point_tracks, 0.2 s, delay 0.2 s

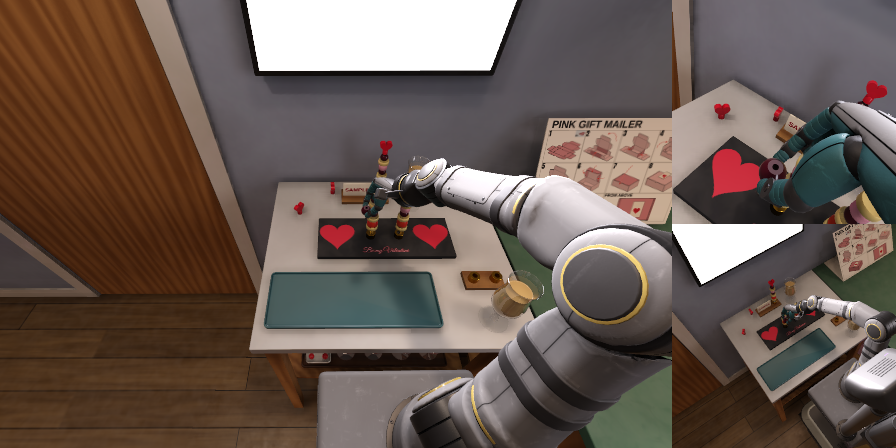R 72 -35 695, -43 62 66, -11 -76 64, 10, tips 13 23 104, 13 53 105, 6 38 54. Base. Head -1 50. Camera 696, 0 -65 -76
0: (395.4, 169.2, 0.616)
1: (367.4, 212.4, 0.686)
2: (365.1, 203.1, 0.705)
3: (0.013, 0.023, 0.104)
4: (0.013, 0.053, 0.105)
5: (0.006, 0.038, 0.054)
base: (0.000, 0.000, 0.000)
head: (-0.012, 0.865)

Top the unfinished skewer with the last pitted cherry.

0: (439.3, 142.8, 0.616)
1: (405.1, 185.3, 0.692)
2: (404.0, 179.5, 0.705)
3: (0.013, 0.032, 0.103)
4: (0.014, 0.046, 0.103)
base: (0.000, 0.000, -0.001)
